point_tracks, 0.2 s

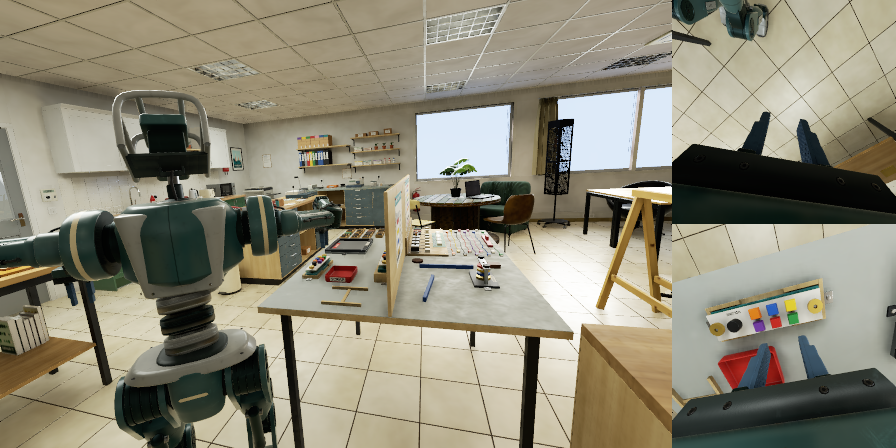R -56 101 1472, 6 98 18, 29 -20 94, 40. L -848 256 999, 6 98 19, -94 12 -31, 38. Base. Camera 492, -7 -98 -19
0: (321.9, 219.5, 1.449)
1: (321.7, 244.9, 1.443)
2: (325.6, 241.8, 1.500)
10: (74.2, 265.1, 0.977)
11: (71.9, 301.0, 0.990)
12: (92.8, 297.4, 1.008)
base: (0.000, 0.000, 0.000)

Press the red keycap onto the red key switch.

0: (325.7, 211.9, 1.449)
1: (324.8, 237.8, 1.434)
2: (329.9, 234.0, 1.509)
10: (74.2, 265.2, 0.977)
11: (67.9, 301.7, 0.987)
12: (96.7, 296.8, 1.012)
